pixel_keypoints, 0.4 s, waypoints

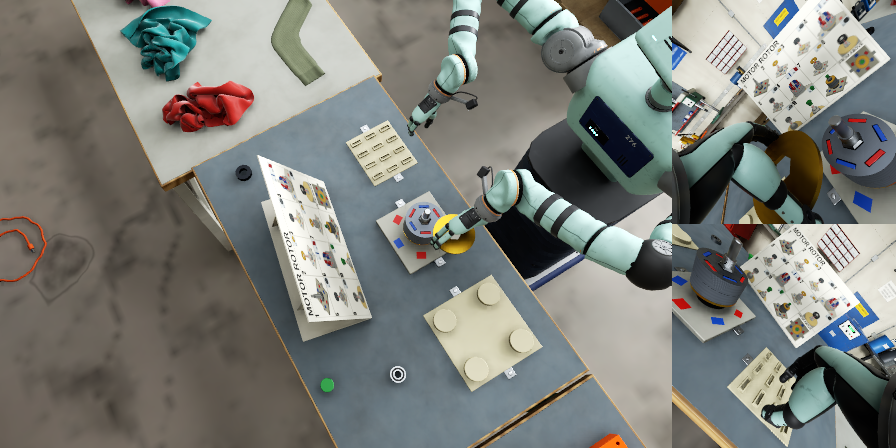R 231 -262 1316, 4 34 94, -86 48 -14, 22, tips 13 15 104, 12 64 106, 5 36 62. L 281 24 1154, -3 37 93, 86 -47 21, 81, tips 13 15 100, 18 -92 102, 3 -90 105. Base. Camera 1279, -4 -34 -94

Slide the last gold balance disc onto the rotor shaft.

R588320500589351501575364500t500500500i500500500m500500500 L604449522607466519577493520t499495501i499509503m500507501 B500500500
